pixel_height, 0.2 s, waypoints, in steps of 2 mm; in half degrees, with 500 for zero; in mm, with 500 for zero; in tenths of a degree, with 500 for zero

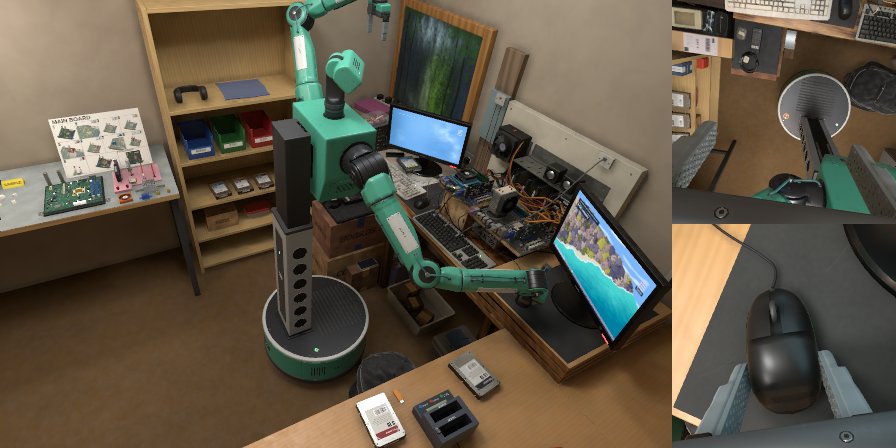R 778 1185 1034, 28 87 41, 83 0 -56, 56. L 194 482 1863, 0 100 0, 43 0 -90, 110. Base. Camera 2068, 3 64 77, 100 -5 0

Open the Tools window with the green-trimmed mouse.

R527296442500500500499 L376033793500500500500 B500500500
